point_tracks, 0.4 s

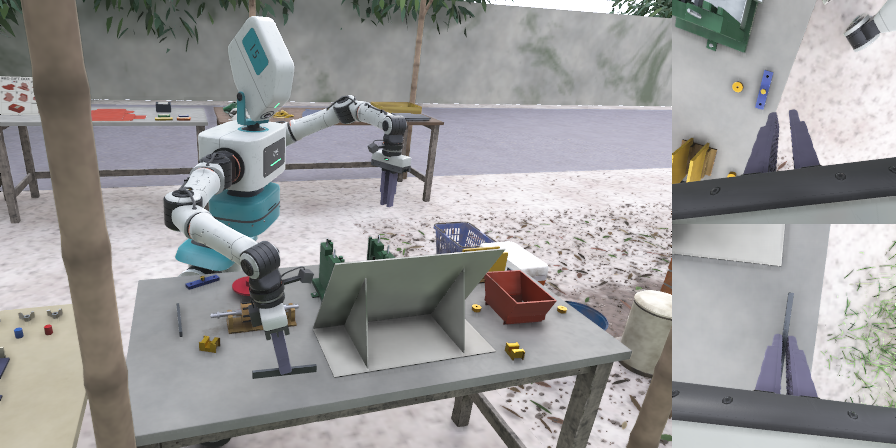R -111 304 1046, 14 91 40, 24 36 -90, 7. L 171 -74 1636, -5 92 38, -71 -30 64, 16. Base. Camera 748, 5 -93 -37
0: (272.9, 318.0, 0.998)
1: (282.5, 360.2, 1.058)
2: (284.4, 368.0, 1.034)
10: (389.3, 166.6, 1.591)
11: (381.8, 199.7, 1.647)
12: (390.0, 202.6, 1.624)
base: (0.000, 0.000, 0.000)

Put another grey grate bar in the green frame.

0: (275.3, 270.4, 1.020)
1: (281.9, 315.7, 1.077)
2: (285.0, 320.2, 1.060)
10: (389.2, 166.6, 1.591)
11: (381.8, 199.7, 1.648)
12: (390.0, 202.6, 1.625)
